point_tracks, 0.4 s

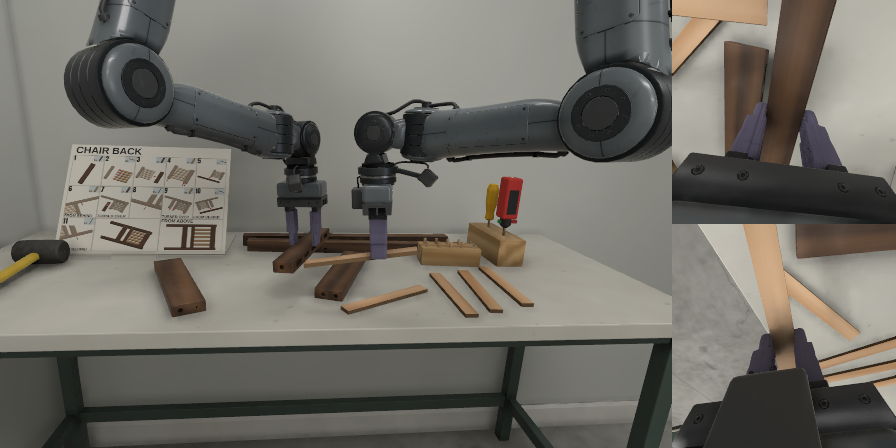R 78 47 723, 4 98 22, 15 -22 96, 25. L -66 32 844, 3 97 23, -97 -2 25, 39. Base. Camera 349, 4 -97 -25
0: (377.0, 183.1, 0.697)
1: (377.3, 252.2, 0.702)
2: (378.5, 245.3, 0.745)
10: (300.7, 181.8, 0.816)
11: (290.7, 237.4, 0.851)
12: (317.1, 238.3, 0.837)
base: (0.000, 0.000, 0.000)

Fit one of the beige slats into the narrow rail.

0: (371.9, 182.9, 0.699)
1: (372.7, 249.8, 0.716)
2: (373.3, 246.6, 0.735)
10: (300.7, 181.5, 0.816)
11: (299.4, 237.5, 0.846)
12: (308.3, 237.8, 0.841)
